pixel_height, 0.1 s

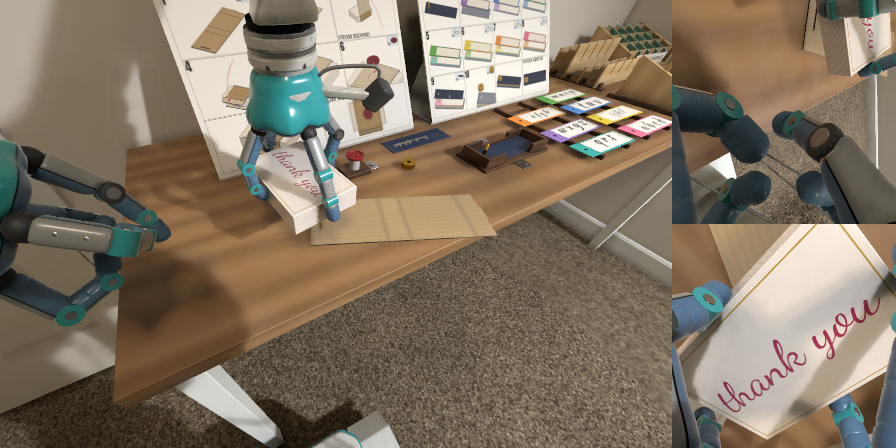R -48 197 278, -1 100 5, -81 2 -59, 78, tips 0 -46 123, 77 0 122, 0 46 123, -80 0 120. L -150 162 148, 51 70 49, 20 -65 73, 6, tips 0 0 123, 19 0 91, 0 -20 91, -19 0 91. Base. Head -25 45. Camera 279, 0 71 70, 100 0 0

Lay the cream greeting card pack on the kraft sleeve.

R334178076500542500485t500530492i500500500m500458485r496500497 L152233117t500499499i500500500m500500501r500500500 B500500500 E500500
